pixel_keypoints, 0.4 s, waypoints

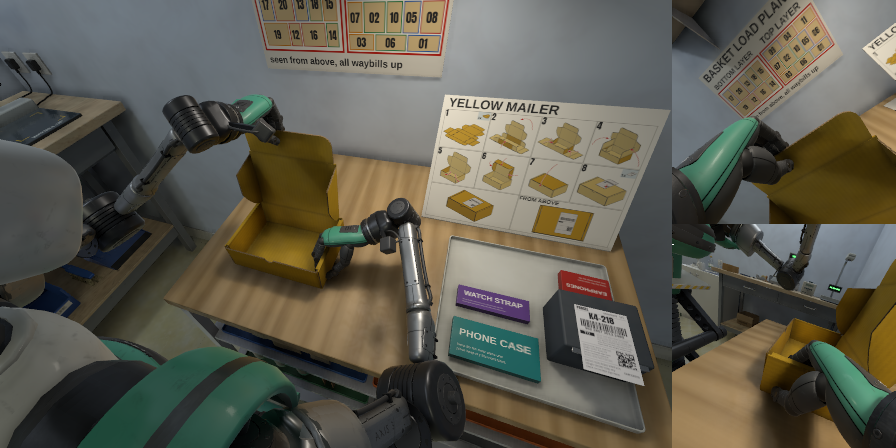R -28 107 704, -35 82 45, -92 -40 1, 4, tips 18 33 123, 22 54 125, 4 51 126, -12 49 122, -28 74 109. L -126 -184 648, 22 28 93, -26 94 -22, 0, tips 15 -40 124, 22 -53 125, 3 -53 125, -12 -56 121, -28 -62 109. Base. Camera 1392, -9 -67 -73

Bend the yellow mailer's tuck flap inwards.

R507511519491577511484572511t498516495i499491496m501494497r501497499l500500500 L406345492438379503439365494t507456473i498521489m501512493r501506497l501503499 B500500500
